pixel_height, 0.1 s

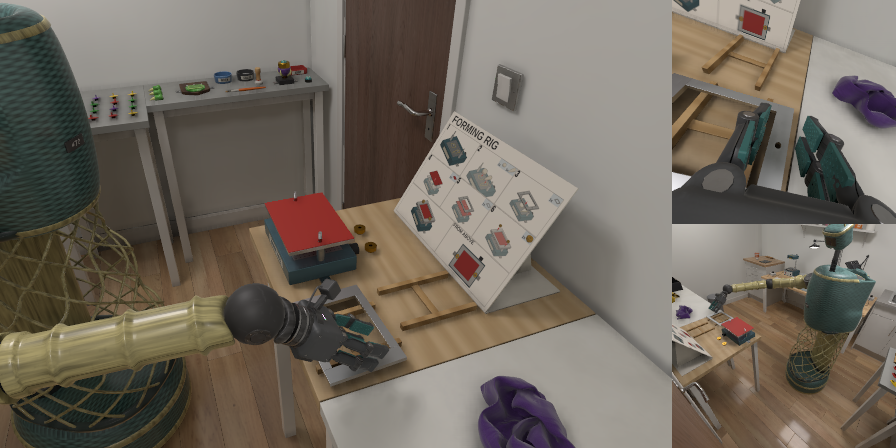R 50 637 585, 73 62 31, 39 0 -92, 45. Base. Camera 706, 0 55 83, 100 0 0

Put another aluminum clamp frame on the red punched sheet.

R365347061 B500500500
